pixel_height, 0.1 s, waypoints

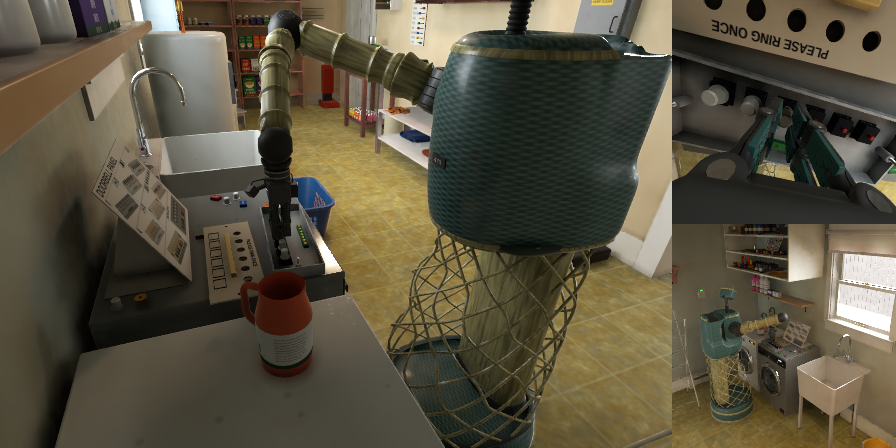R -146 516 933, -1 100 0, -25 -1 97, 16. Base. Camera 573, 0 47 88, 100 -1 0

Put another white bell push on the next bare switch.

R280228055500502500484 B500500501
